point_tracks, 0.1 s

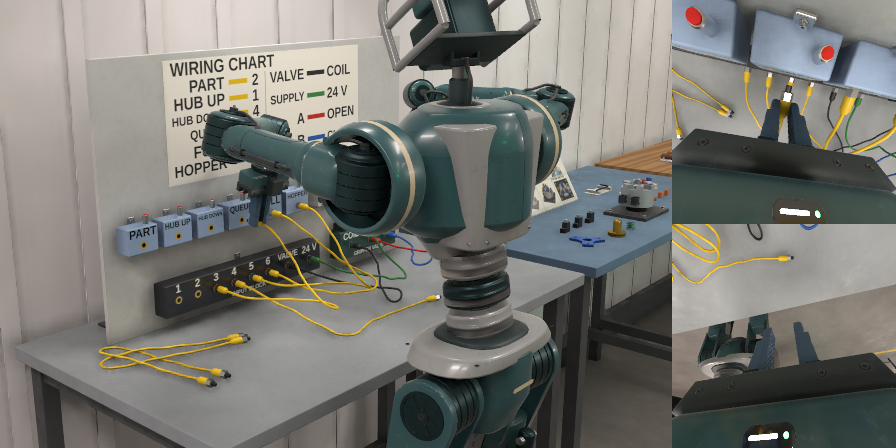R 223 -80 2008, 20 98 8, 67 -20 71, 28. L -171 -9 1998, -18 89 42, 68 -20 71, 12. Base. Camera 723, -1 -97 -26
0: (425.7, 133.1, 1.998)
1: (429.7, 188.6, 1.991)
2: (442.6, 184.9, 2.025)
10: (264.6, 168.7, 1.947)
11: (262.1, 217.4, 2.009)
12: (251.1, 220.3, 1.986)
base: (0.000, 0.000, 0.000)

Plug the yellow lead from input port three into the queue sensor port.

10: (263.4, 168.6, 1.948)
11: (258.9, 217.8, 2.005)
12: (252.0, 219.7, 1.991)
